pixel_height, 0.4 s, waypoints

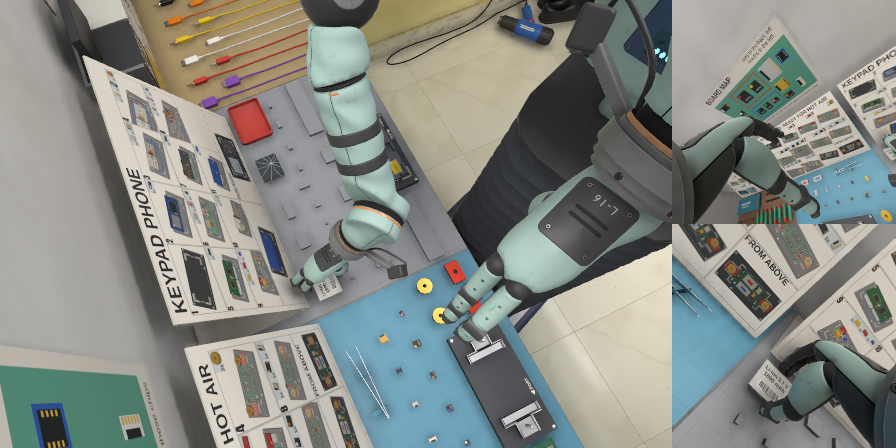R -31 780 181, 1 100 0, -91 1 -41, 47, tips 12 10 105, 18 70 105, 4 70 105. L 119 336 83, 0 100 0, 71 0 70, 81, tips 13 10 103, 18 -89 104, 3 -90 105. Base. Camera 799, -1 94 34, 100 1 0

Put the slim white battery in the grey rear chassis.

R323279016500500500495t500503500i500496500m500496500 L500271463
